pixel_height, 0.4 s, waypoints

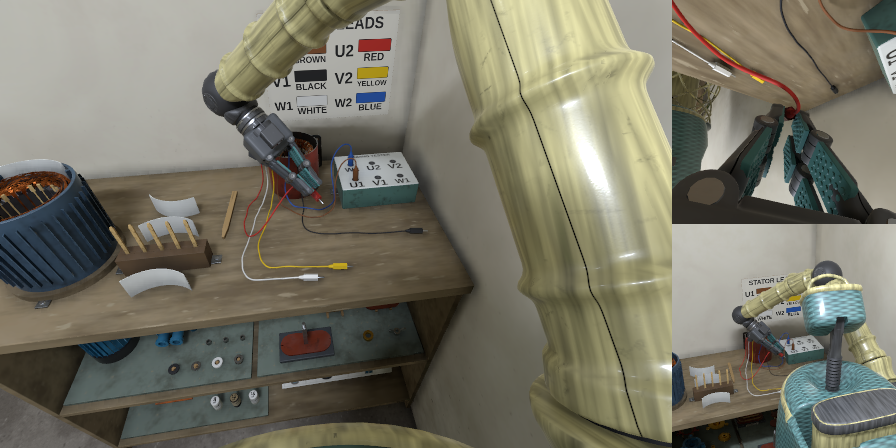R -57 387 533, 66 65 -37, 68 -34 65, 12. Camera 548, 0 68 73, 100 0 0

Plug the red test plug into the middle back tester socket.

R328155184538536504488
